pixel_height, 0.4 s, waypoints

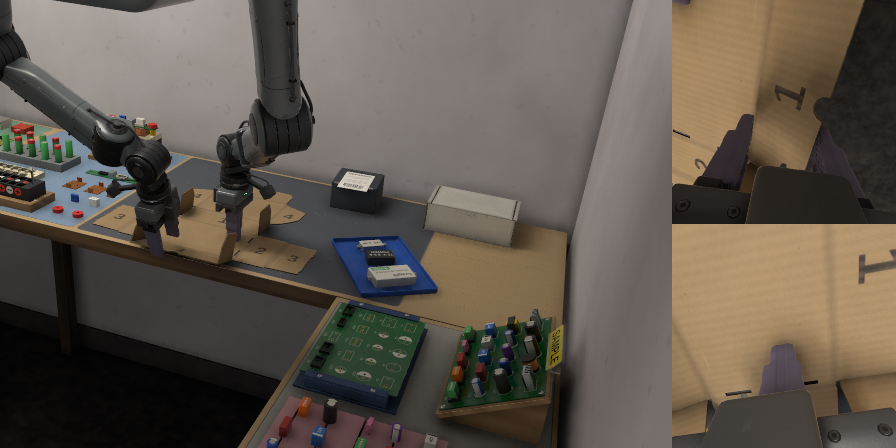R -171 721 1443, 0 100 0, 31 0 95, 0. L -309 704 1356, 8 96 27, -30 28 -91, 57. Base. Camera 736, 4 42 91, 100 -9 0

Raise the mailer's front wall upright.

R232237009500499500500 L171224062487499503466 B500500500
